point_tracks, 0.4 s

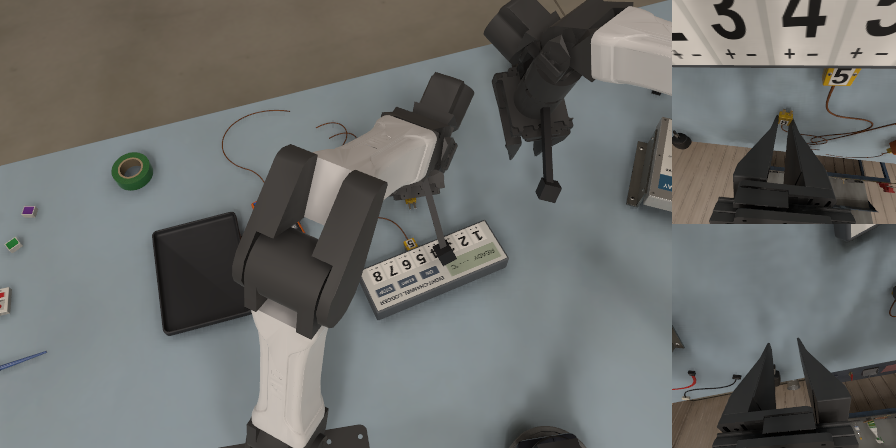R 271 -104 901, 3 20 98, -99 15 0, 34. L 112 -45 941, -1 -2 100, -99 16 -1, 15. Camera 1670, -8 -49 -87
0: (548.4, 120.7, 0.784)
1: (541.8, 148.1, 0.901)
2: (504.7, 153.6, 0.901)
10: (421.4, 190.3, 0.821)
11: (397.9, 194.9, 0.941)
12: (420.7, 191.3, 0.941)

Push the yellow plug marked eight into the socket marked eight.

0: (548.4, 120.6, 0.784)
1: (541.7, 148.0, 0.901)
2: (504.7, 153.5, 0.901)
10: (422.1, 190.8, 0.825)
11: (402.0, 194.6, 0.945)
12: (418.2, 192.0, 0.945)
